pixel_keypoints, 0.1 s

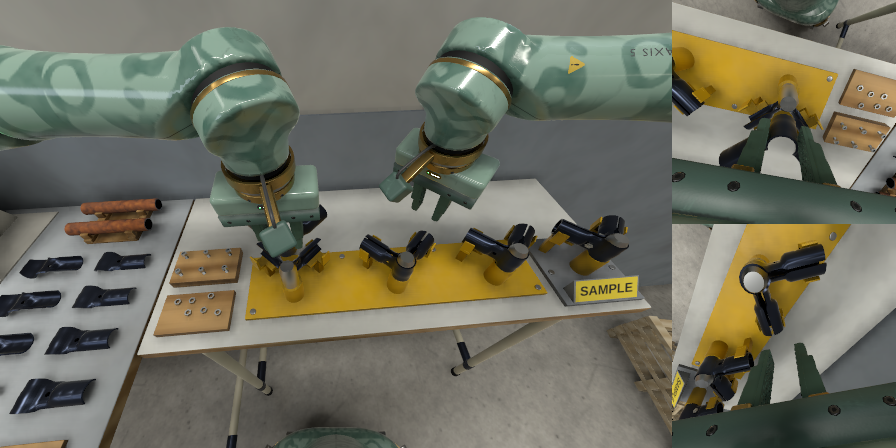R 146 -27 407, 13 47 87, -78 -50 39, 25. L -76 23 370, -1 57 82, -100 8 -6, 32. Base. Head 0 50. Camera 450, 0 -64 -77

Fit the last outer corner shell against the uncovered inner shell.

R608394500603484500578464500 L428444492431532494461527493 B500500500
